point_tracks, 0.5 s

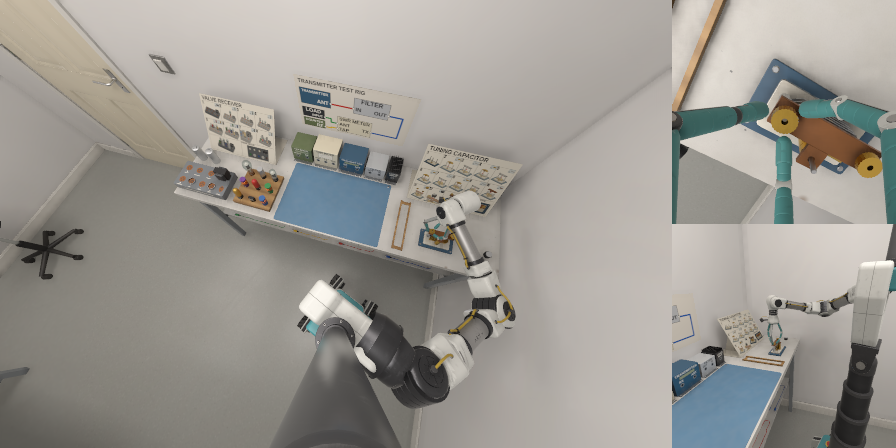R 466 33 1077, 1 37 93, 96 25 -10, 31, tips 0 -22 199, 19 11 199, -18 10 199. Base. Camera 1103, 0 -36 -93
0: (443.0, 220.4, 0.966)
1: (426.7, 228.5, 1.080)
2: (437.3, 231.2, 1.075)
3: (0.000, -0.022, 0.199)
4: (0.019, 0.011, 0.199)
5: (-0.018, 0.010, 0.199)
base: (0.000, 0.000, 0.000)

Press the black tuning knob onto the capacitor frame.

0: (466.0, 223.1, 0.924)
1: (445.3, 232.2, 1.037)
2: (458.9, 232.9, 1.035)
3: (0.000, -0.027, 0.199)
4: (0.024, 0.014, 0.199)
5: (-0.024, 0.013, 0.199)
